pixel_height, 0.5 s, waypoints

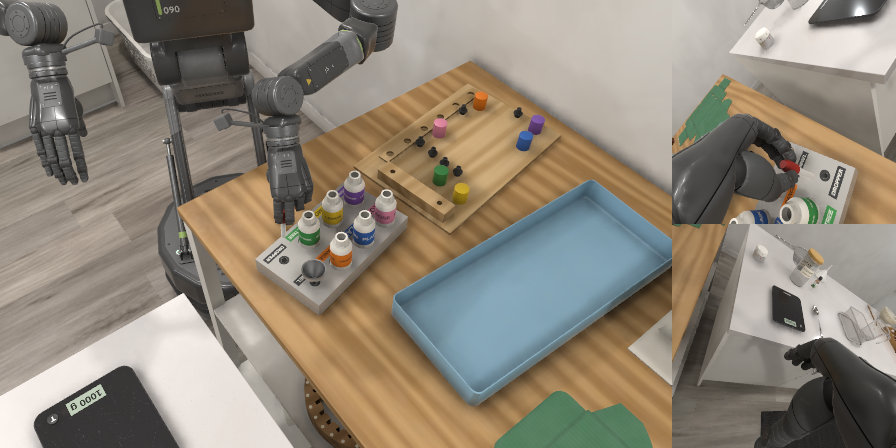R -448 765 799, 0 100 0, 22 0 -98, 96, tips 15 -12 123, 21 106 124, 4 106 125, -13 107 122, -28 104 102. L -97 897 775, -2 100 2, -20 -2 98, 8, tips 16 -35 125, 24 -59 125, 6 -58 126, -10 -43 58, -22 -41 53. Base. Camera 1081, 0 77 64, 100 0 0

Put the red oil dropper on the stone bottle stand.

R080152316500500500500 L280233129499500500492t500491497i499504499m500504499r499500500l500500500
